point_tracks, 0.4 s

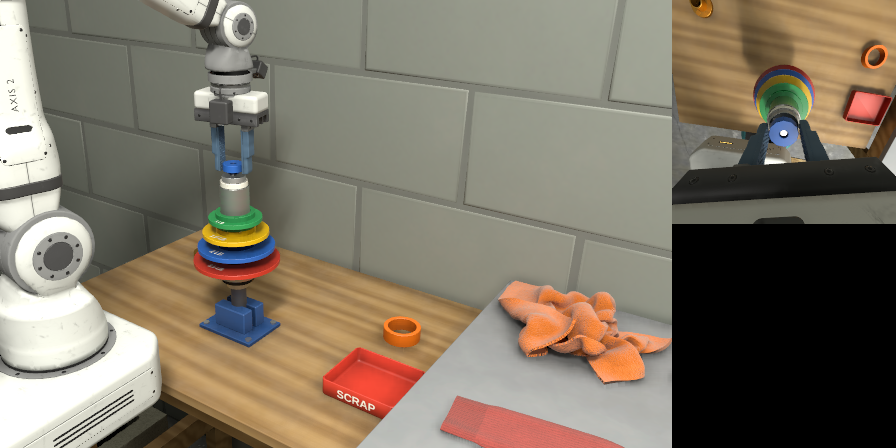R -170 -99 1092, -2 92 38, 94 15 -29, 38. Camera 643, 2 -92 -38
0: (229.8, 90.9, 1.046)
1: (217.0, 161.1, 1.101)
2: (248.4, 165.3, 1.084)

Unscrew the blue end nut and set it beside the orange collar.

0: (230.3, 90.5, 1.046)
1: (227.5, 162.1, 1.094)
2: (238.5, 163.5, 1.089)
